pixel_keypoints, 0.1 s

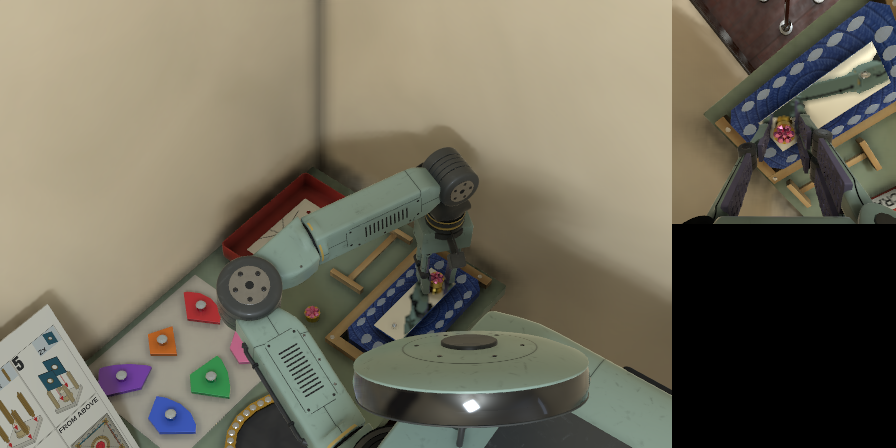R 172 87 1905, -1 65 76, -97 17 -16, 35. Base. Camera 1559, 1 -65 -76

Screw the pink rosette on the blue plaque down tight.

R605507500611561504588587496 B500500500
